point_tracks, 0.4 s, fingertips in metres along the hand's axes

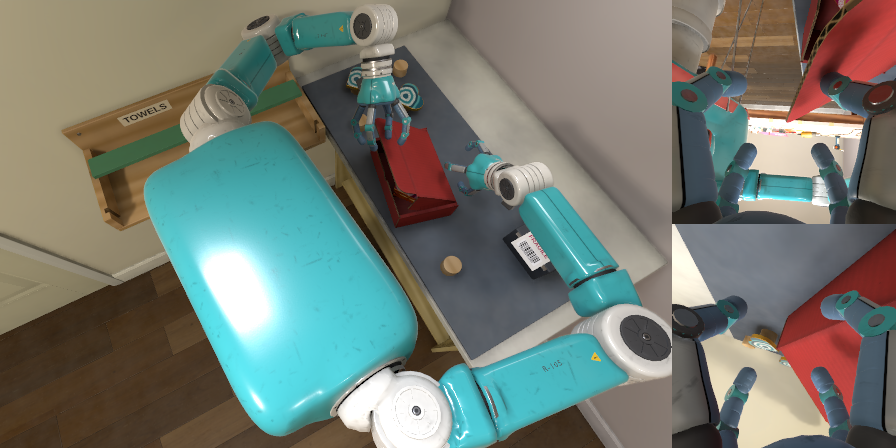R 312 -138 828, -15 -31 94, -98 -5 -17, 72, tips 0 -43 123, 43 0 124, 0 42 123, -43 0 123. L 97 -180 735, 12 88 46, 46 -46 76, 71, tips 0 43 123, 43 0 123, 0 -42 123, -42 0 123. Base. Camera 830, 1 -37 -93
0: (493.6, 174.2, 0.715)
1: (481.8, 167.1, 0.836)
2: (446.9, 164.0, 0.820)
3 thumb: (0.000, -0.043, 0.123)
4 index: (0.043, 0.000, 0.124)
5 middle: (0.000, 0.042, 0.123)
6 ring: (-0.043, 0.000, 0.123)
10: (376.4, 78.5, 0.680)
11: (387.5, 133.2, 0.770)
12: (372.3, 144.7, 0.700)
13 thumb: (0.000, 0.043, 0.123)
14 index: (0.043, 0.000, 0.123)
15 middle: (0.000, -0.042, 0.123)
16 ring: (-0.042, 0.000, 0.123)
base: (0.000, 0.000, 0.000)

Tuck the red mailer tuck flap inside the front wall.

0: (472.8, 155.3, 0.747)
1: (464.8, 149.0, 0.866)
2: (430.1, 149.7, 0.853)
5 middle: (0.000, 0.043, 0.123)
10: (381.2, 78.4, 0.667)
11: (391.9, 134.0, 0.756)
12: (376.7, 146.0, 0.686)
13 thumb: (0.000, 0.042, 0.124)
